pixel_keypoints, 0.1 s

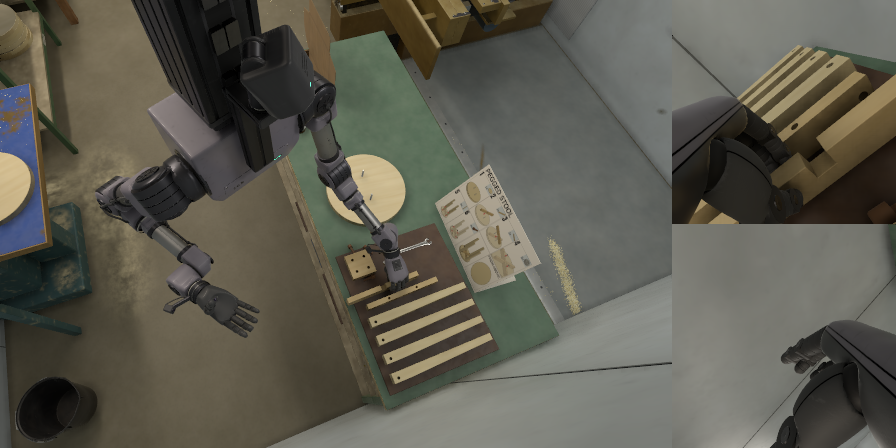R -262 228 968, 53 -7 -84, 65 67 36, 96, tips 15 -12 123, 26 105 124, 5 106 125, -16 106 122, -40 102 103. L 217 236 1555, 3 58 81, -31 -77 56, 14, tips 15 -33 123, 22 -62 125, 5 -62 125, -12 -61 122, -31 -60 109. Base. Camera 2409, 5 -40 -92

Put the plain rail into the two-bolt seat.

Rt500500500r500500500 L556565500553584497554591503t504467484i499518493m500509496r500505498l500502500 B500500500
